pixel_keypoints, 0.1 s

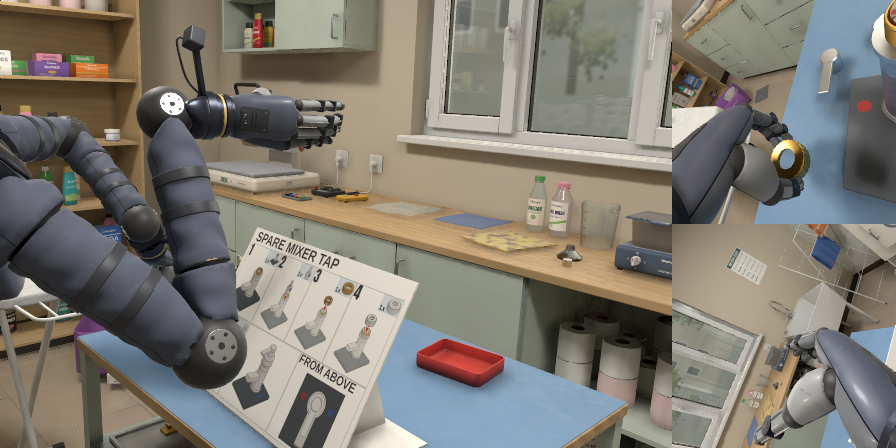R -52 -185 974, 39 -28 88, 91 26 -32, 96, tips 15 -12 123, 21 106 124, 4 106 125, -13 107 122, -28 104 102. L -360 171 1398, -4 98 20, -16 20 -97, 44, tips 15 -15 125, 24 -74 126, 6 -74 126, -10 -43 56, -22 -42 51. Base. Camera 527, 3 -98 -21

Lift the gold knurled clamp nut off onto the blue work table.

R427333500 L335551504330635509340624498t501483498i498511498m500506498r500500500l501501501 B500500500
